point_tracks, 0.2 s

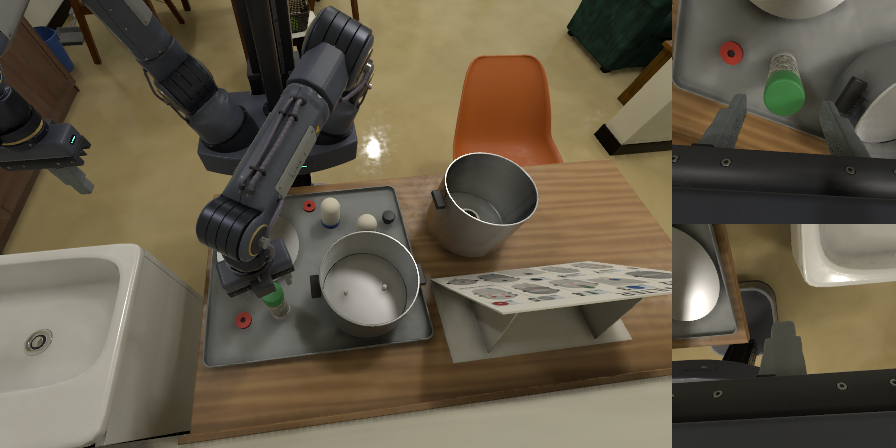R -452 -68 552, -1 50 86, -99 10 -6, 0. L -129 119 584, 0 50 86, 90 -37 22, 68. Base. Camera 735, 1 -51 -86
0: (25.0, 134.9, 0.448)
1: (88.5, 184.8, 0.553)
2: (76.8, 185.7, 0.551)
10: (252.4, 260.6, 0.480)
11: (288.9, 276.3, 0.593)
12: (244.4, 295.6, 0.574)
base: (0.000, 0.000, 0.000)

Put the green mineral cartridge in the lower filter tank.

0: (24.8, 134.8, 0.448)
1: (88.4, 184.7, 0.553)
2: (76.7, 185.7, 0.551)
10: (254.8, 264.3, 0.493)
11: (289.8, 279.1, 0.606)
12: (246.3, 298.0, 0.587)
